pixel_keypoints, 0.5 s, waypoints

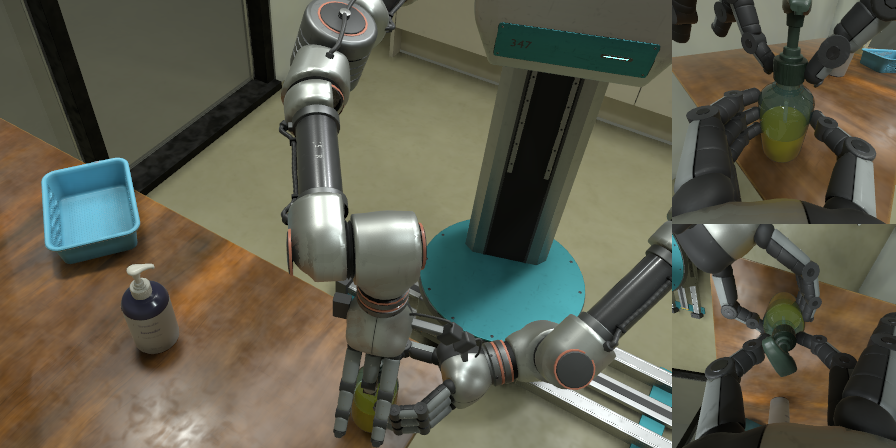R 53 187 851, 0 69 72, -26 70 -67, 25, tips 0 -22 144, 23 102 130, 0 21 146, -23 102 130. L 64 229 894, -97 24 2, -16 -71 69, 54, tips 0 38 144, 23 -34 146, 0 -34 146, -23 -33 147. Base. Camera 871, 0 -69 -72

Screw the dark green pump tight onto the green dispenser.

R544632502546702493532723511t500513495i500490508m500478493r500490508 L630716500541719494550775506t500472493i500517496m500516497r500515496 B500500500
